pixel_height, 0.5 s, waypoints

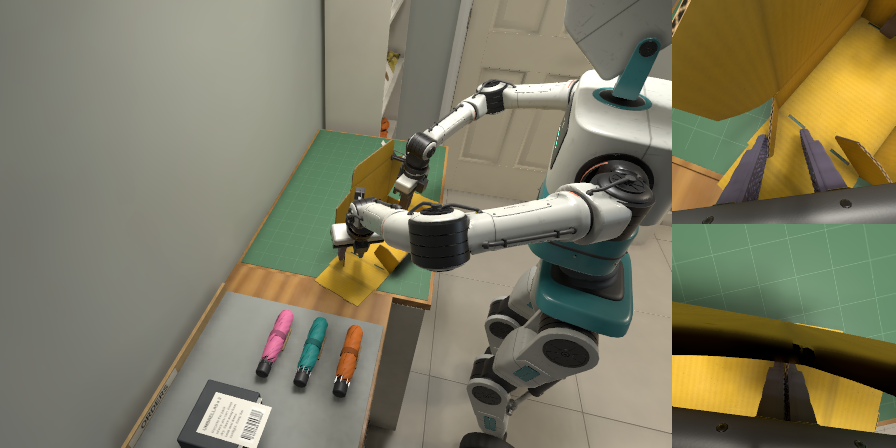R 215 835 1001, -9 99 7, 58 0 81, 2. L 48 810 801, -9 91 41, 98 1 19, 44. Base. Camera 851, 1 66 75, 100 -1 0

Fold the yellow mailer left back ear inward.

R400216007500499499501 L361246040491428494499 B500500500
